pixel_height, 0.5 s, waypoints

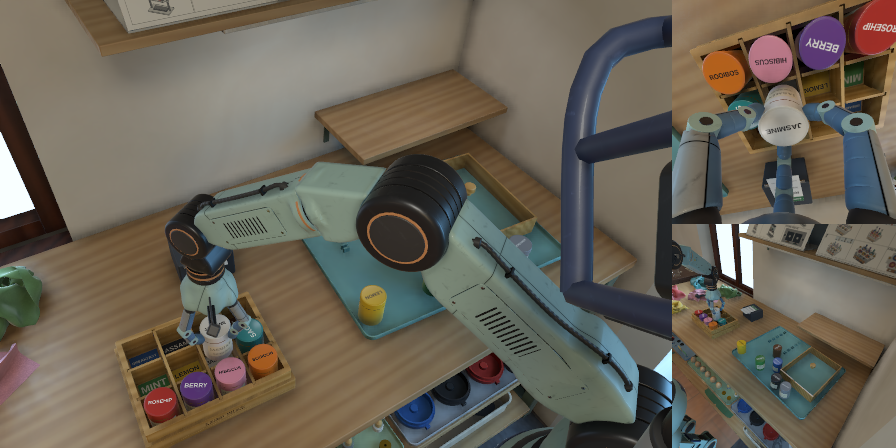R -170 842 571, 0 100 -2, -96 0 27, 46, tips 0 -32 146, 27 15 146, -26 16 145. Base. Camera 974, 4 71 71, 100 -5 0

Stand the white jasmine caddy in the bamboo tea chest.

R216342080500500500485t500530487i466478479m534480479
